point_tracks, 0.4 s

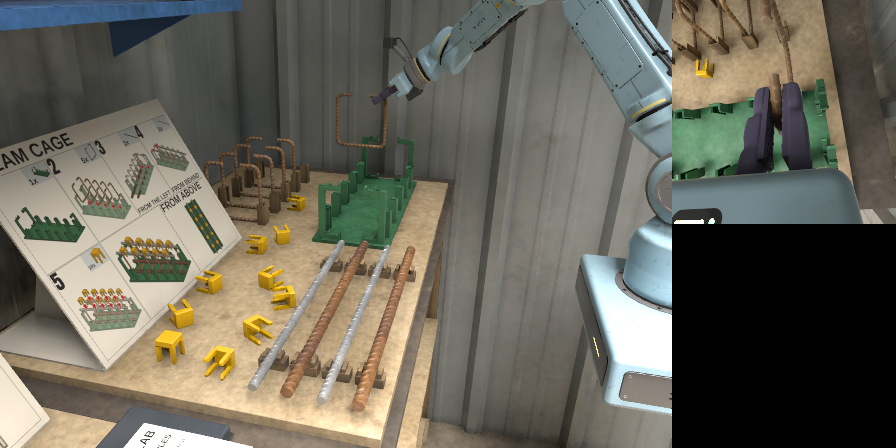R 99 -292 1294, -79 44 43, 26 -39 88, 8. Base. Camera 468, 0 -92 -39
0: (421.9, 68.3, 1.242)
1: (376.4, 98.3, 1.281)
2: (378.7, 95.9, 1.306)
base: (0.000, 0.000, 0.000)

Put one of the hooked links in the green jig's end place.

0: (447.8, 79.9, 1.243)
1: (401.8, 109.3, 1.284)
2: (403.1, 107.6, 1.302)
